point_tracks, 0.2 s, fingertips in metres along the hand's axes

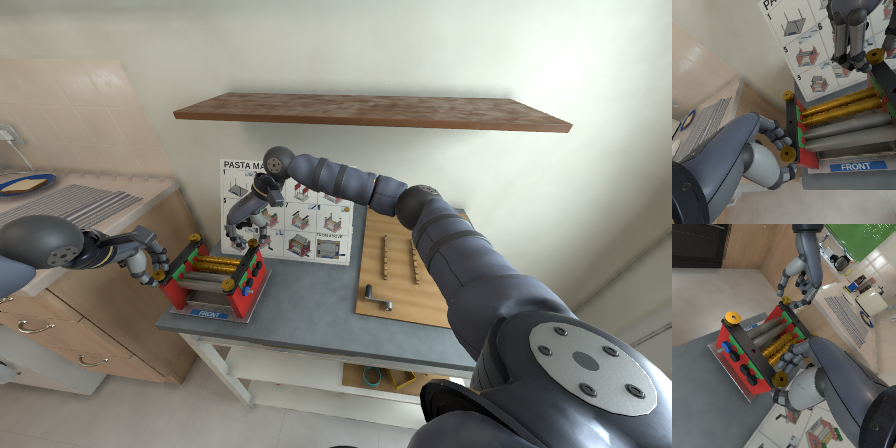R -218 44 589, 1 78 63, -97 15 -18, 29, tips 15 25 125, 24 69 126, 6 69 125, -10 41 65, -21 39 59. L -401 111 505, 0 78 62, 23 60 -76, 28, tips 15 -25 124, 24 -68 125, 6 -68 125, -10 -40 65, -22 -40 57. Base. Head -33 39. Camera 546, 0 -78 -63
0: (238.4, 201.2, 0.513)
1: (260.7, 238.5, 0.593)
2: (241.2, 241.6, 0.584)
3 thumb: (0.015, 0.025, 0.125)
4 index: (0.024, 0.069, 0.126)
5 middle: (0.006, 0.069, 0.125)
6 ring: (-0.010, 0.041, 0.065)
7 little: (-0.021, 0.039, 0.059)
10: (124.3, 232.0, 0.431)
11: (151.2, 281.5, 0.487)
12: (159.2, 264.8, 0.524)
13 thumb: (0.015, -0.025, 0.124)
14 index: (0.024, -0.068, 0.125)
15 middle: (0.006, -0.068, 0.125)
16 ring: (-0.010, -0.040, 0.065)
17 little: (-0.022, -0.040, 0.057)
base: (0.000, 0.000, 0.000)
head: (-0.582, 0.677)

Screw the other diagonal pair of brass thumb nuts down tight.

0: (238.3, 201.3, 0.513)
1: (259.8, 236.0, 0.601)
2: (241.9, 244.2, 0.577)
4 index: (0.024, 0.069, 0.125)
5 middle: (0.006, 0.068, 0.125)
6 ring: (-0.010, 0.040, 0.066)
7 little: (-0.021, 0.039, 0.060)
10: (124.6, 231.7, 0.432)
11: (157.3, 279.2, 0.492)
12: (154.2, 266.1, 0.521)
14 index: (0.024, -0.067, 0.125)
16 ring: (-0.010, -0.040, 0.066)
17 little: (-0.022, -0.040, 0.059)
head: (-0.580, 0.677)
